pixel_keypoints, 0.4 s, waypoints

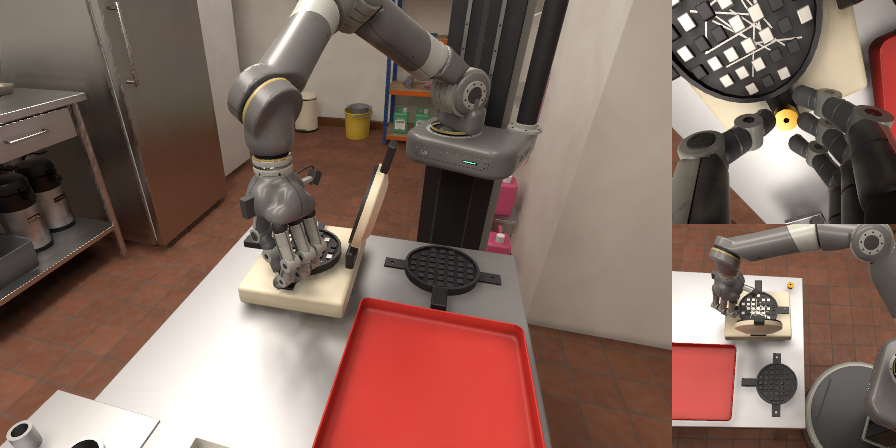R -89 73 678, 4 88 48, 75 29 -59, 22, tips 0 -21 175, 30 17 177, 0 25 178, -30 17 177. Base. Camera 497, 0 -86 -51

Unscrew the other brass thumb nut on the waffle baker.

R439473491440563479456562517t500504498i500501500m500493499r500501500 B500500500
